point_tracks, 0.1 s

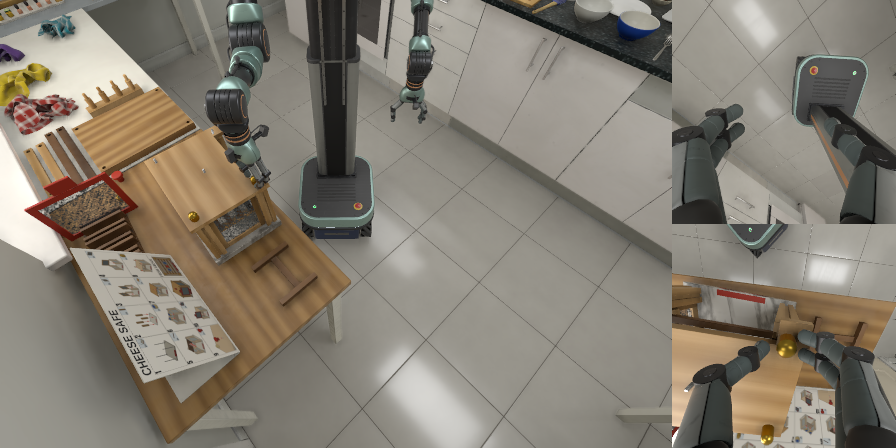R -224 -127 885, 1 51 86, 79 53 -32, 31, tips 0 -25 145, 12 23 146, -12 23 146. L 281 -418 1294, 2 51 86, -100 1 1, 90, tips 0 54 145, 12 -53 147, -12 -53 147. Base. Camera 1734, -2 -51 -86
0: (240.7, 144.7, 0.782)
1: (245.8, 171.8, 0.894)
2: (259.1, 180.8, 0.877)
3: (0.000, -0.025, 0.145)
4: (0.012, 0.023, 0.146)
5: (-0.012, 0.023, 0.146)
10: (411.5, 91.5, 1.191)
11: (392.0, 117.6, 1.295)
12: (419.8, 117.2, 1.294)
13: (0.000, 0.054, 0.145)
14: (0.012, -0.053, 0.147)
15: (-0.012, -0.053, 0.147)
base: (0.000, 0.000, 0.000)

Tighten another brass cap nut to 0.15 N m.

0: (240.3, 145.1, 0.781)
1: (243.0, 175.4, 0.887)
2: (261.0, 178.0, 0.882)
3: (0.000, -0.024, 0.145)
4: (0.012, 0.024, 0.146)
5: (-0.012, 0.023, 0.147)
10: (411.5, 91.5, 1.191)
11: (392.0, 117.6, 1.295)
12: (419.9, 117.2, 1.294)
13: (0.000, 0.054, 0.146)
14: (0.012, -0.052, 0.147)
